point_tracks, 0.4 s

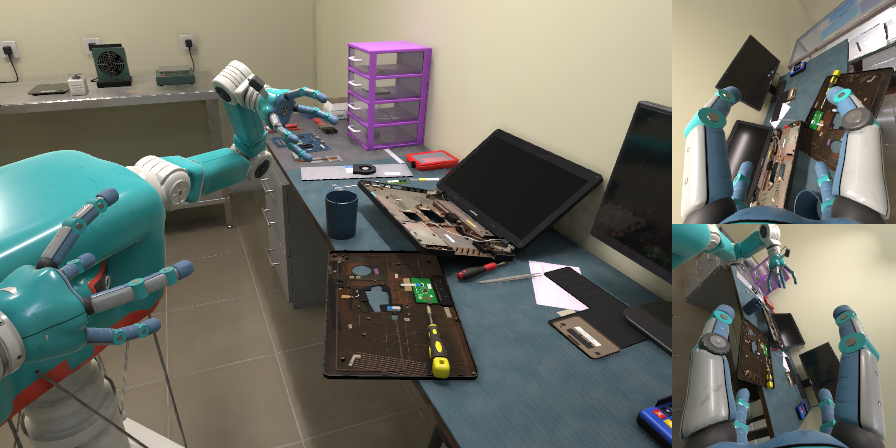R -210 42 470, 44 -36 82, 88 2 -47, 126, tips 0 -73 123, 72 0 123, 0 72 123, -72 0 123. L -43 -185 900, 80 52 -31, -55 42 -72, 117, tips 0 65 124, 65 0 124, 0 -65 124, -65 0 124. Camera 564, 0 -88 -47
0: (8.5, 329.8, 0.371)
1: (83.6, 260.7, 0.504)
2: (181.0, 269.2, 0.436)
3: (0.000, -0.073, 0.123)
4: (0.072, 0.000, 0.123)
5: (0.000, 0.072, 0.123)
6: (-0.072, 0.000, 0.123)
10: (266.8, 101.4, 0.937)
11: (291.4, 138.2, 0.851)
12: (332.5, 119.0, 0.949)
13: (0.000, 0.065, 0.124)
14: (0.065, 0.000, 0.124)
15: (0.000, -0.065, 0.124)
16: (-0.065, 0.000, 0.124)

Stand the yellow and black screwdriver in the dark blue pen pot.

0: (8.7, 329.9, 0.371)
1: (83.7, 260.8, 0.504)
2: (181.2, 269.2, 0.436)
10: (301.8, 138.6, 0.923)
11: (324.6, 178.6, 0.837)
12: (363.5, 161.3, 0.908)
13: (0.000, 0.054, 0.123)
14: (0.048, 0.000, 0.123)
15: (0.000, -0.048, 0.123)
16: (-0.048, 0.000, 0.123)
